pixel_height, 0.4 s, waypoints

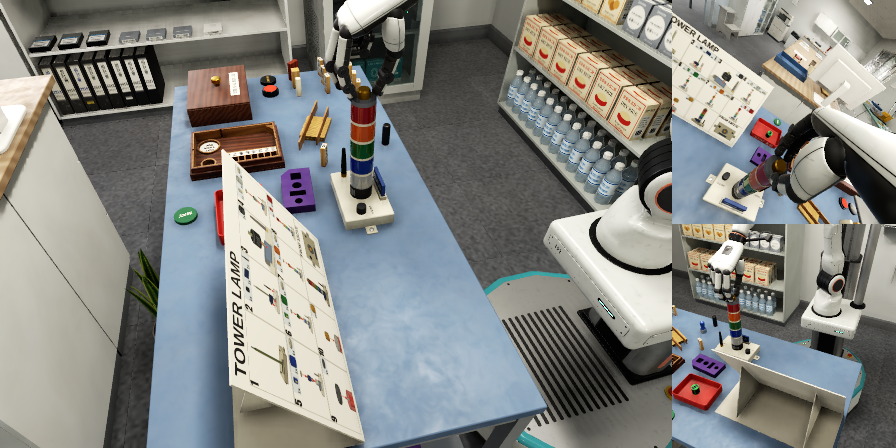R 46 416 768, -4 100 0, -99 -4 -15, 30, tips 21 40 177, 33 91 178, 9 92 178, -14 57 94, -30 56 84. Base. Camera 710, -1 71 70, 100 2 0

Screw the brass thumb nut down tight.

R364085294500500500495t500504500i500497500m500497500r500500500l500500500
